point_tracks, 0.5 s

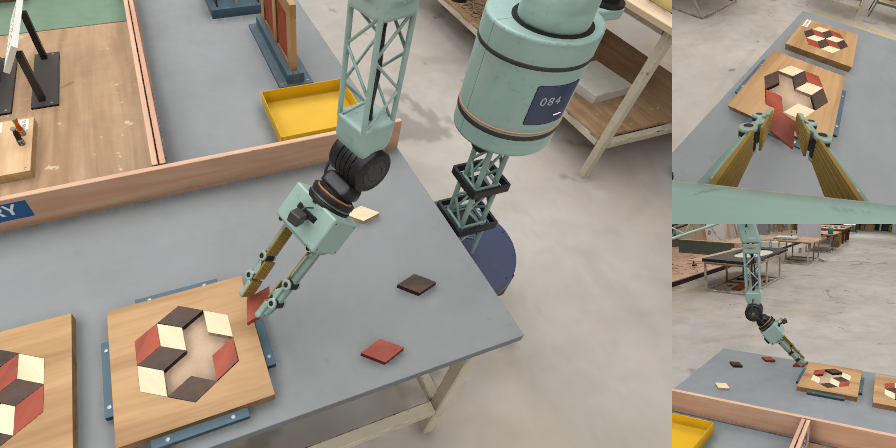R -154 146 937, -58 77 26, -62 -62 48, 46. Base. Camera 928, 5 -65 -76
0: (291.8, 250.4, 0.906)
1: (267.4, 307.2, 0.921)
2: (249.9, 284.4, 0.953)
base: (0.000, 0.000, 0.000)

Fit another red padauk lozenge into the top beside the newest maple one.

0: (230.7, 252.1, 0.895)
1: (212.4, 311.7, 0.907)
2: (194.3, 294.6, 0.930)
